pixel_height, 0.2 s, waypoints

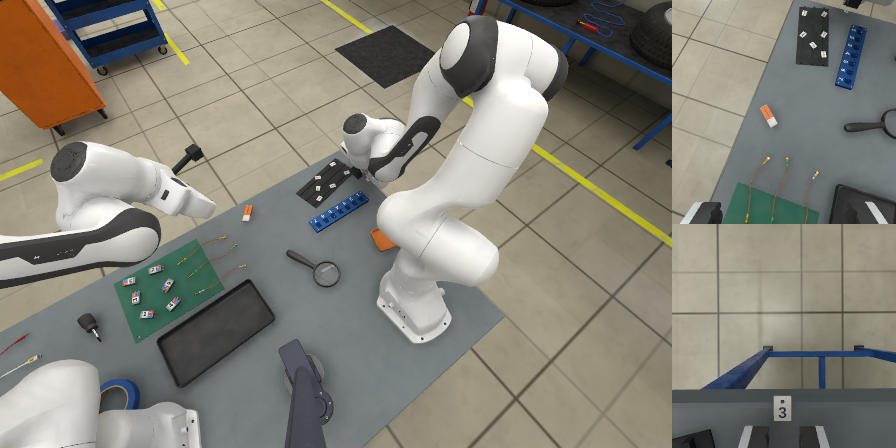R 116 862 720, 23 96 17, 58 0 -81, 19. L -340 614 448, 30 87 40, 82 -1 -58, 80. Camera 897, 0 86 51, 100 0 0

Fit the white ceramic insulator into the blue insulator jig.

R369173028512500482500 L195194283
